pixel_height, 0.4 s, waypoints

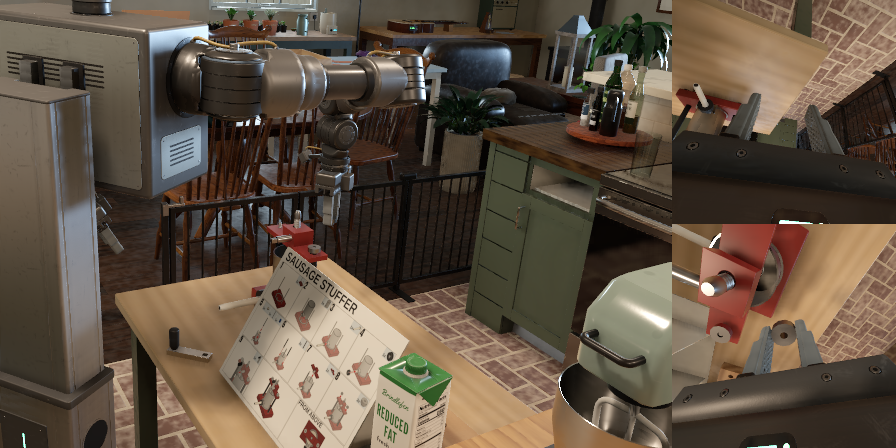R 29 600 1607, 0 100 0, 36 0 93, 28. L -475 678 1552, 40 87 30, -61 0 80, 56. Base. Camera 852, 2 36 93, 100 -7 0

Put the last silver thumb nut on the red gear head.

R293203262501458500472 L111242175500500500500
